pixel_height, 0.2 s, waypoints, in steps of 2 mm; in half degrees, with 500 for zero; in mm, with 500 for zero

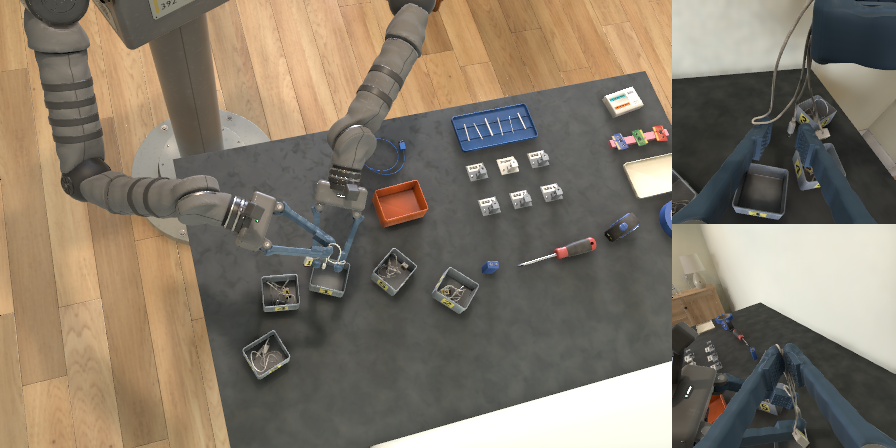R 99 1135 373, 95 20 -25, -26 0 -97, 0. L 111 1246 378, -14 47 -87, -99 0 16, 28. Camera 2226, 10 93 35, 99 -10 0

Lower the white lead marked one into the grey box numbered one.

R326246546500500500499 L328259490500500500500
